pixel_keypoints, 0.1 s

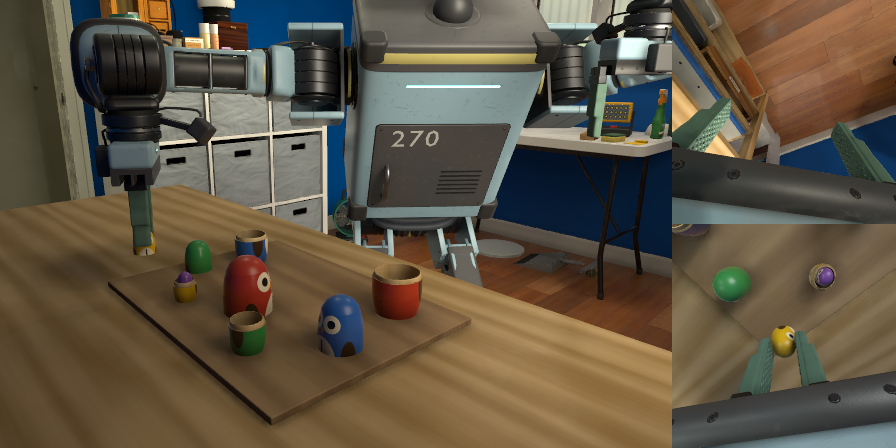R -249 12 679, -1 96 27, 24 27 -93, 25. L 427 -136 750, 0 96 28, 100 -2 6, 110. Base. Camera 281, 0 -96 -28

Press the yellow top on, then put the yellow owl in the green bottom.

R302360488309499470314504508
